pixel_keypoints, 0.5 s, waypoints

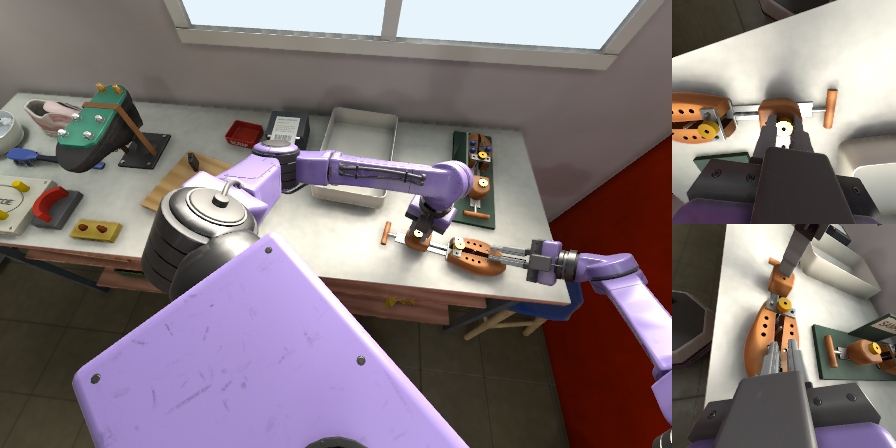R 396 72 695, -71 -12 69, 10 -99 -7, 13. L 213 21 719, 0 48 88, -85 -46 26, 22. Base. Head 48 61. Camera 701, 0 -48 -88

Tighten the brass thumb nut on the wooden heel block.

R715559511655556511657532511 L595474503582506501581516503 B500500500 E500500
